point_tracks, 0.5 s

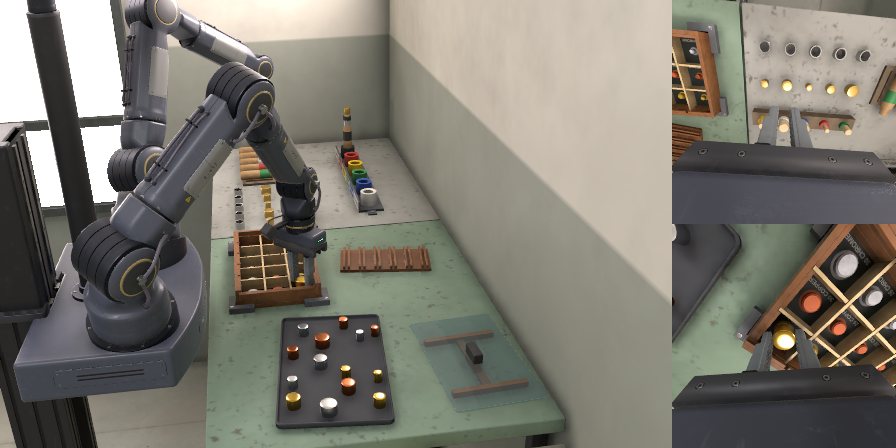R -74 116 1618, 3 90 43, -80 -24 56, 29. L -191 -183 1928, 3 90 43, -13 -42 90, 14. Base. Camera 840, -3 -90 -43
0: (298.2, 226.7, 1.567)
1: (309.7, 279.7, 1.605)
2: (292.3, 273.4, 1.632)
10: (257.8, 107.2, 1.876)
11: (260.8, 150.0, 1.943)
12: (261.4, 154.5, 1.912)
base: (0.000, 0.000, 0.000)

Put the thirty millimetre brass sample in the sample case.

0: (298.5, 230.8, 1.571)
1: (304.8, 281.7, 1.617)
2: (297.7, 279.1, 1.628)
